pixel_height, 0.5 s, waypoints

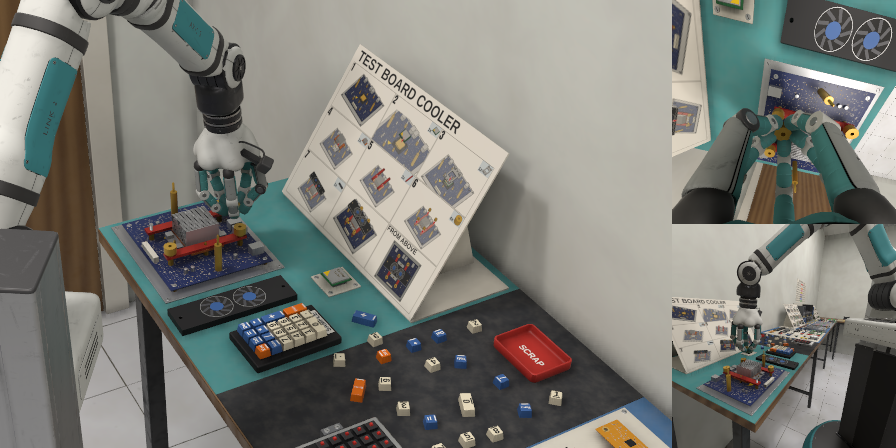R -127 988 1522, 9 100 1, -98 8 20, 15, tips 0 -16 146, 14 -5 146, 9 12 146, -9 12 146, -16 -6 146. Base. Camera 1085, 2 56 83, 100 -4 0

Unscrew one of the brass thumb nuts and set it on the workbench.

R282222072506615507486t500513493i481502489m492488492r508485490l517507489 B500500500
